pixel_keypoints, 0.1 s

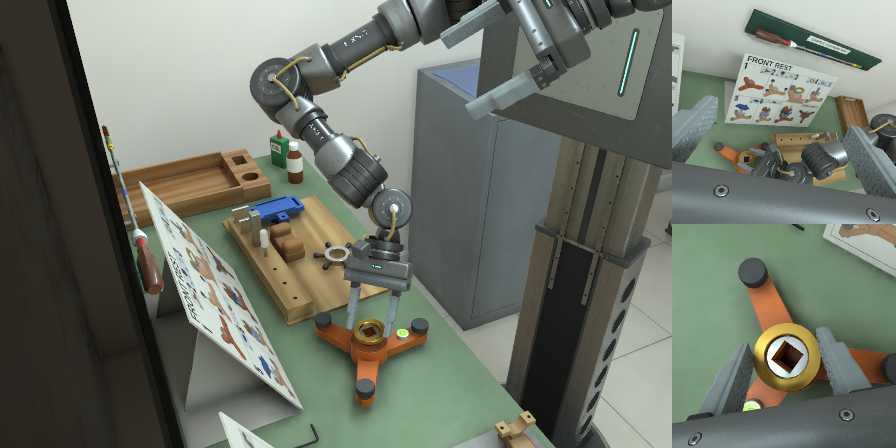R 58 179 1090, -17 98 0, -94 -17 28, 55. L 146 -173 702, -81 42 40, -13 -80 58, 110. Base. Camera 843, -2 -83 -56

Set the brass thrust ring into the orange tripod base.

R544554504551661505515649502 L729181500 B500500500
